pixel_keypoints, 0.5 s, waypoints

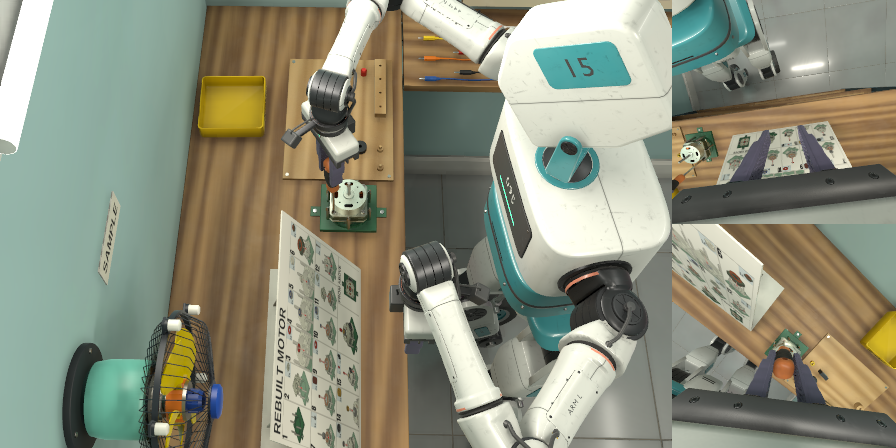R -10 -101 1583, 0 46 89, -51 -76 40, 31. L 127 179 1366, 0 46 89, -2 89 -46, 51. Base. Camera 1578, -1 -46 -89

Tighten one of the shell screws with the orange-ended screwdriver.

R493367502487429504500407500 L580618500 B500500500
